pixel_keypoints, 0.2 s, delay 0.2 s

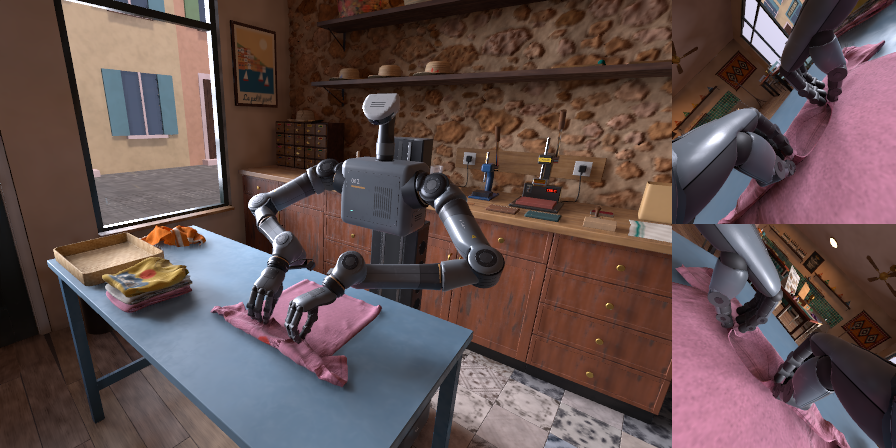R -196 258 955, -21 98 4, -22 -1 -97, 2, tips 17 36 124, 24 54 125, 6 55 125, -14 59 121. L -96 283 888, -22 97 5, 85 17 50, 6, tips 17 -35 124, 25 -59 125, 6 -56 125, -14 -59 121. Base. Camera 562, 2 -95 -30

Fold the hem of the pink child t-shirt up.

R438575499430638495428639503t500508500i499493499m500492500r500492500 L472596499464663497458663501t500493500i500507500m500508500r500507500 B500500500
